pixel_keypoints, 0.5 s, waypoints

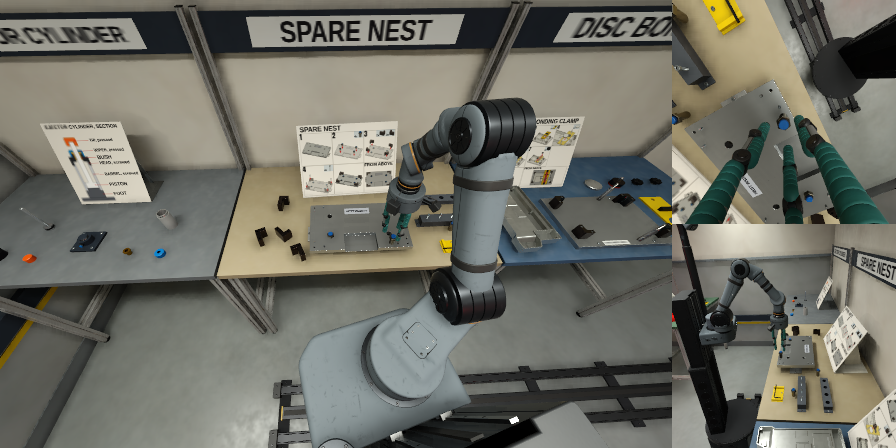R 198 22 823, 0 63 78, 30 74 -60, 46. Base. Head -17 52. Camera 786, 0 -62 -78

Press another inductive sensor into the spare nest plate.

R563483528553505525561527527 B500500500
